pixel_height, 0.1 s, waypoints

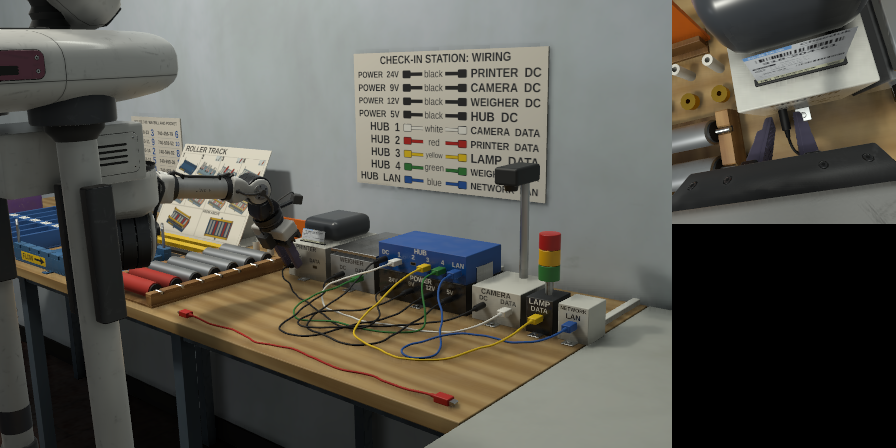R -123 479 1810, 33 87 36, 72 1 -69, 27. Base. Camera 523, -1 21 98, 100 4 0

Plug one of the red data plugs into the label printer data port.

R286253065500500500500 B500499500
